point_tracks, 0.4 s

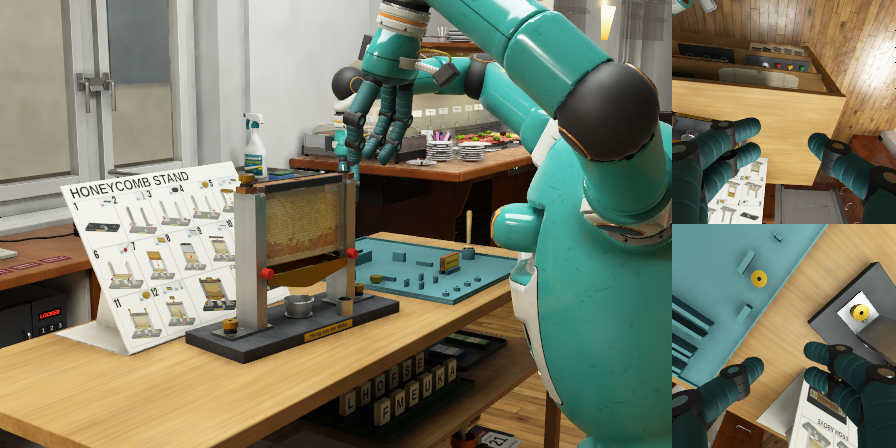R 20 -45 1756, -3 99 16, 10 16 -98, 32, tips 0 -25 145, 12 24 147, -12 24 147. L 38 -89 1053, -25 92 30, -52 14 -84, 38, tips 0 28 146, 12 -27 146, -12 -27 147. Base. Camera 480, 0 -98 -19
0: (346.8, 141.5, 1.736)
1: (343.3, 199.0, 1.781)
2: (346.1, 202.6, 1.730)
3: (0.000, -0.025, 0.145)
4: (0.012, 0.024, 0.147)
5: (-0.012, 0.024, 0.147)
10: (392.8, 53.0, 1.017)
11: (354.4, 151.2, 1.029)
12: (377.8, 148.1, 1.078)
13: (0.000, 0.028, 0.146)
14: (0.012, -0.027, 0.146)
15: (-0.012, -0.027, 0.147)
base: (0.000, 0.000, 0.000)

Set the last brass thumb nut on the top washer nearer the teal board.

0: (370.1, 178.8, 1.779)
1: (362.6, 234.0, 1.823)
2: (377.8, 238.1, 1.780)
5: (-0.012, 0.023, 0.147)
10: (392.7, 53.0, 1.017)
11: (354.3, 151.2, 1.029)
12: (377.7, 148.1, 1.078)
